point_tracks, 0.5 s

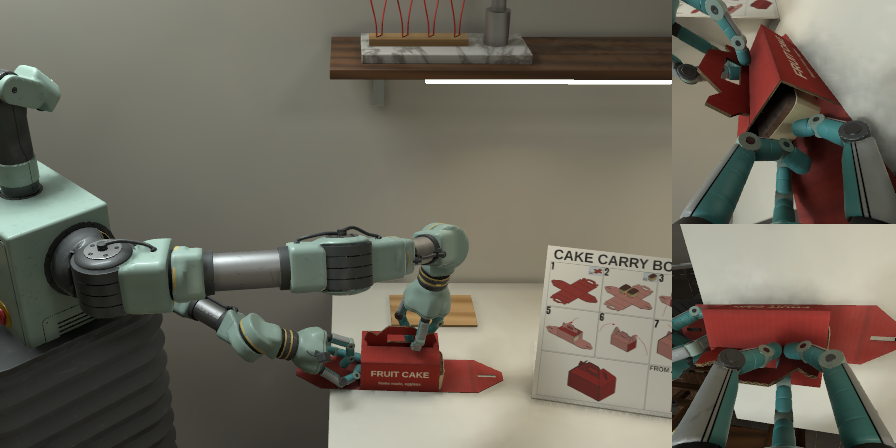R 159 232 1692, -16 81 56, 81 43 -39, 6, tips 0 -12 146, 9 4 145, -11 6 145. L 52 277 1728, 91 24 33, -4 86 -51, 25, tips 0 18 136, -17 9 108, -20 -11 147. Base. Camera 1102, 0 -88 -48
0: (427.8, 292.8, 1.625)
1: (409.1, 335.8, 1.698)
2: (420.2, 342.1, 1.687)
3: (0.000, -0.012, 0.146)
4: (0.009, 0.004, 0.145)
5: (-0.011, 0.006, 0.145)
10: (306.2, 347.8, 1.688)
11: (360.4, 369.1, 1.716)
12: (360.8, 348.5, 1.739)
13: (0.000, 0.018, 0.136)
14: (-0.017, 0.009, 0.108)
15: (-0.020, -0.011, 0.147)
base: (0.000, 0.000, 0.000)

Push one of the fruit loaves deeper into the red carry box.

0: (427.8, 293.7, 1.626)
1: (410.0, 337.2, 1.697)
2: (419.3, 342.5, 1.689)
3: (0.000, -0.010, 0.145)
4: (0.007, 0.004, 0.145)
5: (-0.008, 0.005, 0.146)
10: (309.7, 349.9, 1.691)
11: (365.4, 369.9, 1.713)
12: (365.7, 349.0, 1.736)
13: (0.000, 0.019, 0.137)
14: (-0.016, 0.009, 0.108)
